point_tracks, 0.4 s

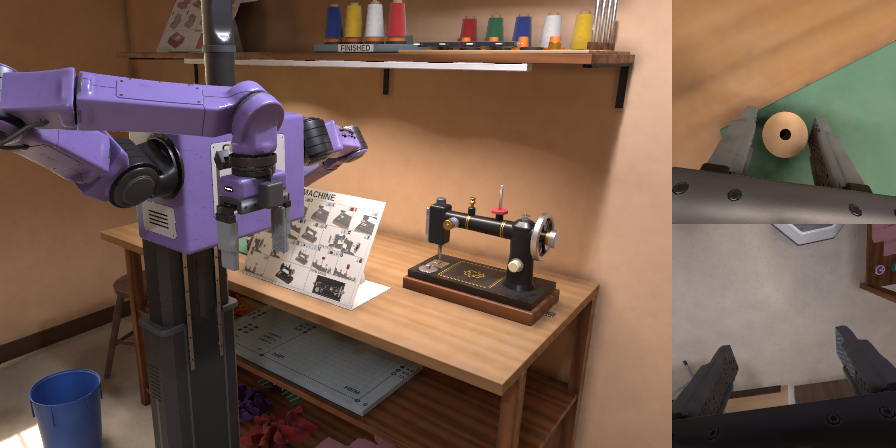R -122 43 864, -1 96 29, 63 -22 75, 94. L -285 60 1893, -53 84 15, -18 -28 94, 51. Base. Camera 1445, 1 -96 -29
0: (252.6, 174.1, 0.830)
1: (226.8, 260.8, 0.822)
2: (281.4, 241.7, 0.907)
10: (268.6, 211.0, 1.875)
11: (250.1, 237.7, 1.926)
12: (251.0, 244.3, 1.859)
base: (0.000, 0.000, 0.000)

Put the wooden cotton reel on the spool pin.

0: (252.7, 174.2, 0.830)
1: (226.9, 260.9, 0.822)
2: (281.5, 241.8, 0.906)
10: (268.8, 212.4, 1.876)
11: (250.6, 240.9, 1.909)
12: (250.9, 243.7, 1.880)
